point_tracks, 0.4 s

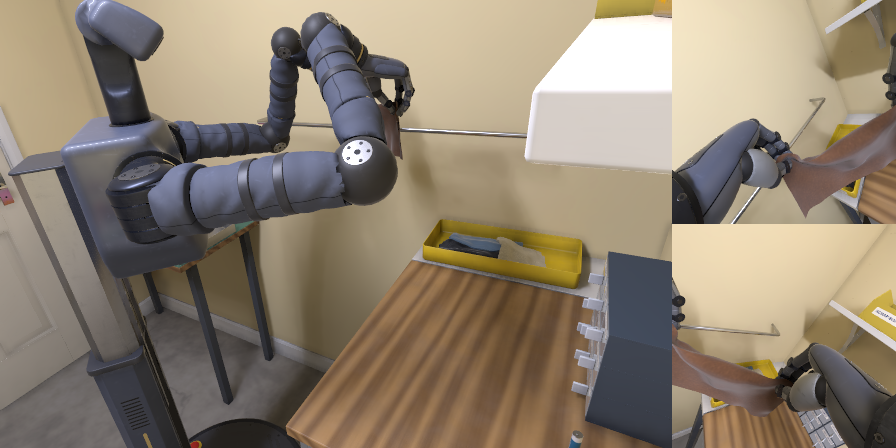R 124 -245 845, 31 73 61, 90 -43 6, 0, tips 15 44 123, 22 55 126, 4 54 125, -12 46 120, -27 50 108. L 67 -321 1012, 47 80 36, -84 54 -11, 0, tips 15 -45 122, 22 -57 125, 5 -54 125, -12 -55 120, -28 -61 109. Base. Camera 768, -8 -89 -44
0: (379.6, 50.7, 0.772)
1: (389.2, 109.0, 0.845)
2: (397.6, 105.1, 0.846)
3: (0.015, 0.044, 0.123)
4: (0.022, 0.055, 0.126)
5: (0.004, 0.054, 0.125)
6: (-0.012, 0.046, 0.120)
7: (-0.027, 0.050, 0.108)
10: (339.2, 50.8, 0.968)
11: (358.1, 98.3, 1.010)
12: (364.6, 94.3, 1.013)
13: (0.015, -0.045, 0.122)
14: (0.022, -0.057, 0.125)
15: (0.005, -0.054, 0.125)
16: (-0.012, -0.055, 0.120)
17: (-0.028, -0.061, 0.109)
base: (0.000, 0.000, 0.000)

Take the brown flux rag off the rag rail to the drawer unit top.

0: (379.3, 50.8, 0.773)
1: (388.9, 109.0, 0.845)
2: (397.3, 105.1, 0.846)
3: (0.018, 0.067, 0.111)
4: (0.020, 0.039, 0.119)
5: (0.005, 0.047, 0.121)
10: (338.8, 50.8, 0.968)
11: (357.7, 98.3, 1.011)
12: (364.3, 94.2, 1.013)
13: (0.019, -0.066, 0.112)
14: (0.020, -0.042, 0.119)
15: (0.005, -0.048, 0.122)
17: (-0.028, -0.060, 0.110)
base: (0.000, 0.000, -0.161)
